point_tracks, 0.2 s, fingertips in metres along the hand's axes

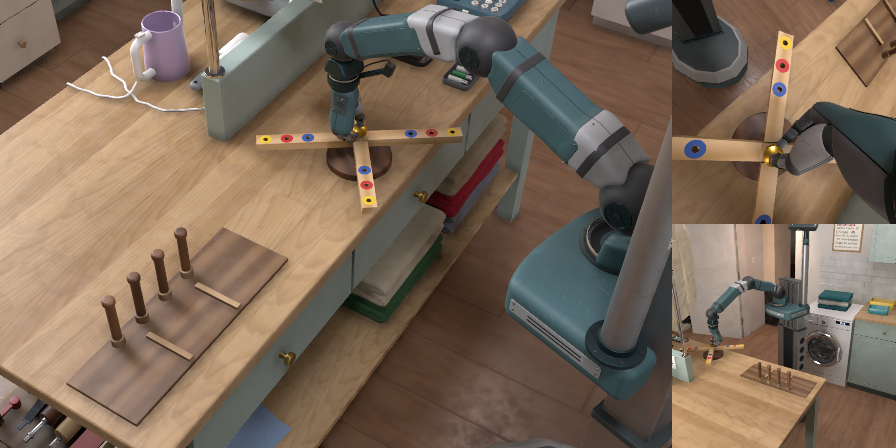R 45 -200 1982, 30 20 93, -40 91 -6, 3, tips 15 34 124, 16 61 125, 6 44 71. Camera 1358, 1 -71 -71
0: (339.6, 110.4, 1.870)
1: (358.5, 122.9, 1.983)
2: (354.0, 133.0, 1.982)
3 thumb: (0.015, 0.034, 0.124)
4 index: (0.016, 0.061, 0.125)
5 middle: (0.006, 0.044, 0.071)

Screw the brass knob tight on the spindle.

0: (324.0, 100.1, 1.897)
1: (357.9, 123.3, 1.987)
2: (351.1, 129.9, 1.990)
3 thumb: (0.016, 0.042, 0.122)
4 index: (0.017, 0.054, 0.124)
5 middle: (0.006, 0.043, 0.071)
